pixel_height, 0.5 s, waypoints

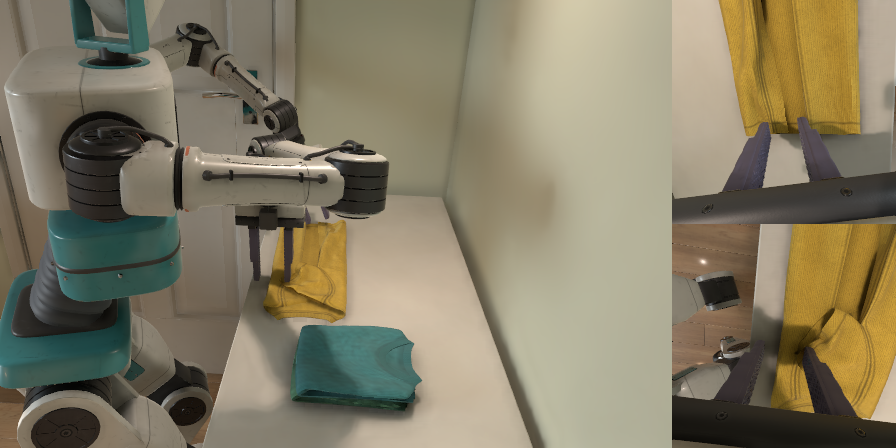R -101 600 942, 1 100 0, 100 -1 -3, 50. L -20 593 1203, 34 94 0, -94 34 1, 36. Base. Camera 630, 2 45 89, 100 -5 0

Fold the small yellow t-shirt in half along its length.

R259271031500500502500 L316214037500500500500 B500500500
